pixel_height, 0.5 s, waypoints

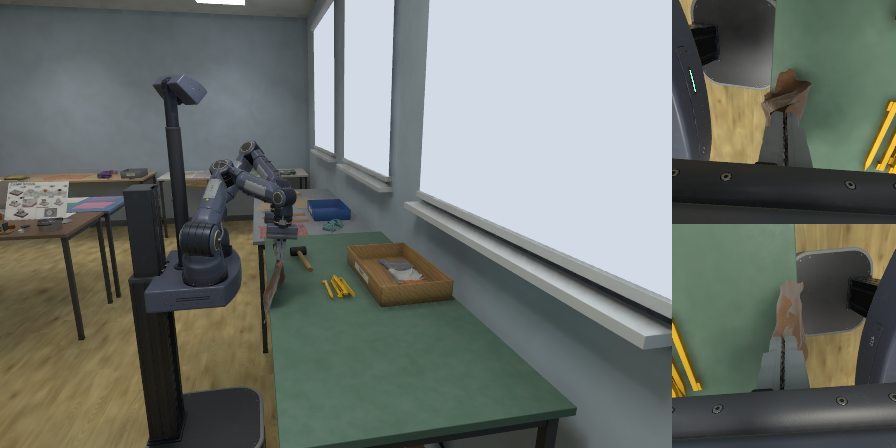R -207 493 1435, -10 99 -2, -98 -10 -19, 2. L -250 494 1643, -8 99 -10, 97 10 20, 2. Base. Camera 688, 0 25 97, 100 0 0

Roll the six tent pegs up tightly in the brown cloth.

R288262166500500500498 L283246165496500499498 B500500500
